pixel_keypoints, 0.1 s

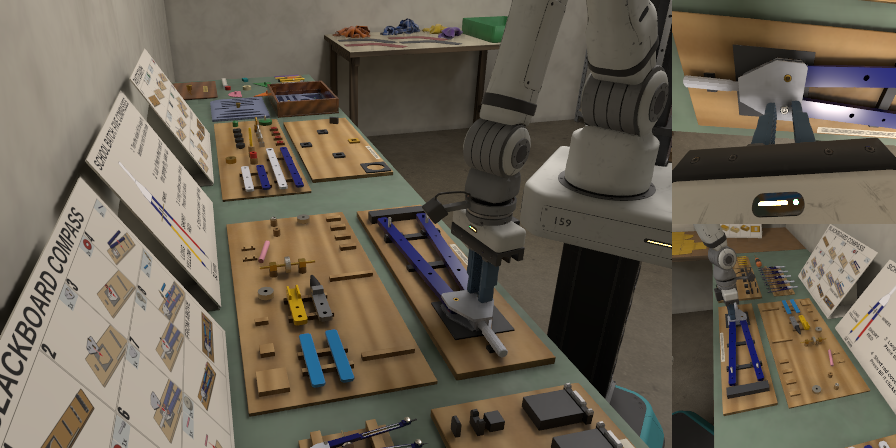R 217 98 856, 1 90 44, -38 -40 83, 18. Base. Camera 511, -1 -90 -44

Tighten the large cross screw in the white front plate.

R650488500650605500635586500 B500500500
